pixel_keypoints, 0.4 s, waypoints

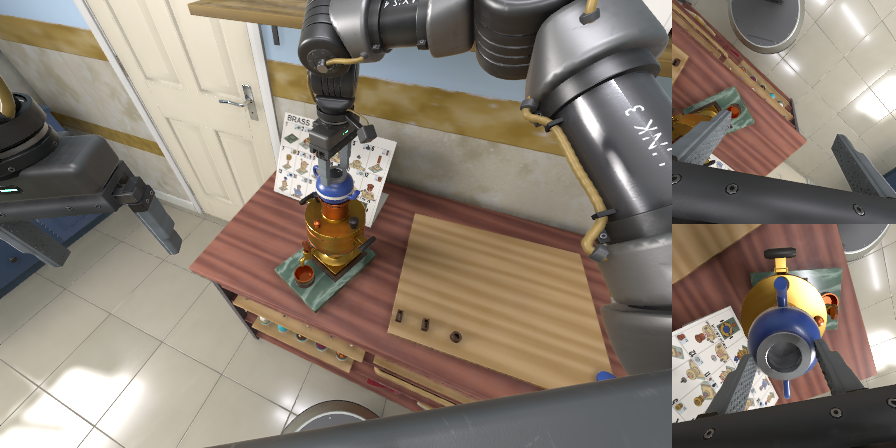R -2 -119 603, 0 64 77, -58 63 -52, 64. L -242 26 290, 0 64 77, -99 10 -9, 110. Camera 1540, 0 -64 -77

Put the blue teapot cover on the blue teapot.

R499340483511400489487432482 L176396500
